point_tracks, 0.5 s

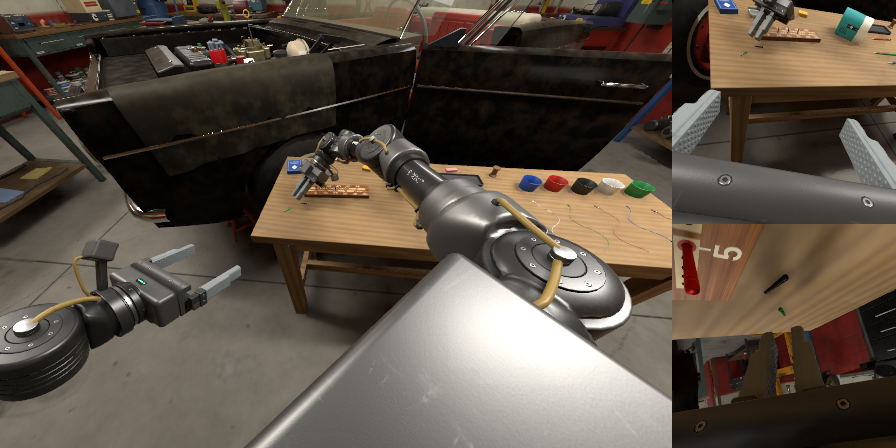R -139 -104 804, -61 78 13, 59 56 -59, 15. L -236 71 419, 41 -31 86, 90 29 -32, 110. Camera 564, 0 -68 -73
0: (316.3, 166.6, 0.789)
1: (294.0, 191.6, 0.814)
2: (298.8, 196.2, 0.794)
10: (133.0, 299.6, 0.317)
11: (235.0, 273.5, 0.398)
12: (185.1, 249.3, 0.441)

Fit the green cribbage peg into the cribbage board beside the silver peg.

0: (314.3, 170.3, 0.795)
1: (291.7, 194.7, 0.817)
2: (296.8, 199.6, 0.799)
10: (132.8, 299.8, 0.316)
11: (235.0, 273.7, 0.398)
12: (185.1, 249.4, 0.440)
